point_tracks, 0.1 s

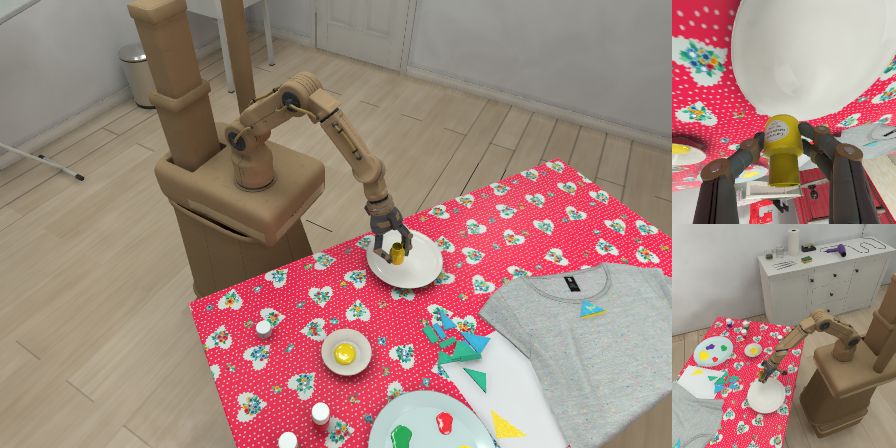R 146 72 1010, 33 84 43, 84 -47 26, 27, tips 0 -23 122, 10 20 123, -10 18 123. Camera 879, 2 -68 -73
0: (381.7, 210.3, 0.958)
1: (387.9, 257.6, 1.004)
2: (403.7, 248.1, 1.016)
3: (0.000, -0.023, 0.122)
4: (0.010, 0.020, 0.123)
5: (-0.010, 0.018, 0.123)

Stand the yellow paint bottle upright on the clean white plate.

0: (386.8, 204.9, 0.979)
1: (395.7, 250.1, 1.025)
2: (405.0, 243.0, 1.038)
3: (0.000, -0.010, 0.119)
4: (0.010, 0.009, 0.120)
5: (-0.010, 0.009, 0.120)
